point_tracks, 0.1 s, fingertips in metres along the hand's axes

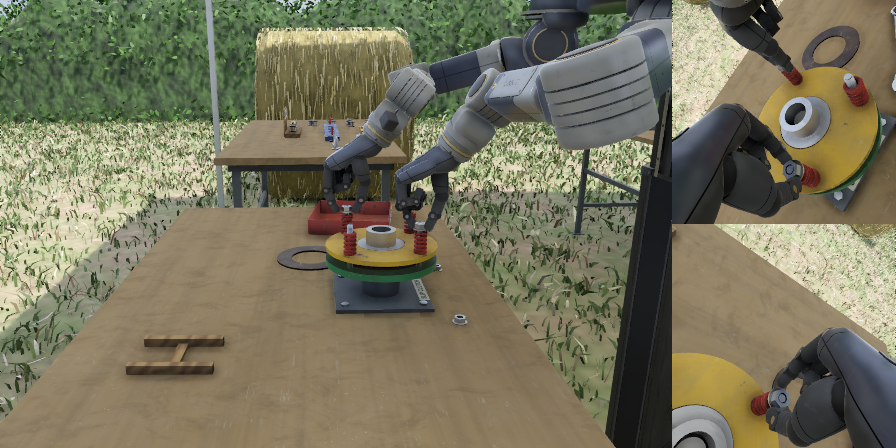R 17 -33 1081, 0 96 29, -99 -5 16, 13, tips 13 26 124, 15 64 125, 7 45 64, -10 43 56, -22 41 52. L 141 -3 971, 0 96 27, 89 12 -43, 5, tips 15 -32 124, 15 -61 125, 6 -43 72, -10 -40 64, -21 -39 58. Base. Camera 424, -1 -96 -28
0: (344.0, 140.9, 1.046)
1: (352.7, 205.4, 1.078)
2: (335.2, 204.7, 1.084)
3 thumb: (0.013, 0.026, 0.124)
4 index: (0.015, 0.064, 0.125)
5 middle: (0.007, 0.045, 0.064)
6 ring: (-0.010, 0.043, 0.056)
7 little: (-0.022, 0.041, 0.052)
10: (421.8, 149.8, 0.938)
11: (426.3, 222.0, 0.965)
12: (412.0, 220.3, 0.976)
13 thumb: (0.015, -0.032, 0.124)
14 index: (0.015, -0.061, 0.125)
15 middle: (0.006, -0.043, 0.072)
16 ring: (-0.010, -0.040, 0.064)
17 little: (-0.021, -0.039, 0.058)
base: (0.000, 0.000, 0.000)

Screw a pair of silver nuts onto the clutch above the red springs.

0: (343.9, 140.5, 1.048)
1: (353.1, 204.0, 1.086)
2: (335.4, 205.2, 1.079)
3 thumb: (0.014, 0.027, 0.124)
4 index: (0.016, 0.066, 0.125)
5 middle: (0.007, 0.046, 0.067)
6 ring: (-0.010, 0.041, 0.060)
7 little: (-0.022, 0.040, 0.055)
10: (421.9, 150.7, 0.938)
11: (424.7, 223.1, 0.964)
12: (415.3, 220.8, 0.978)
13 thumb: (0.016, -0.040, 0.122)
14 index: (0.016, -0.053, 0.124)
15 middle: (0.006, -0.043, 0.069)
16 ring: (-0.010, -0.041, 0.062)
17 little: (-0.021, -0.040, 0.056)
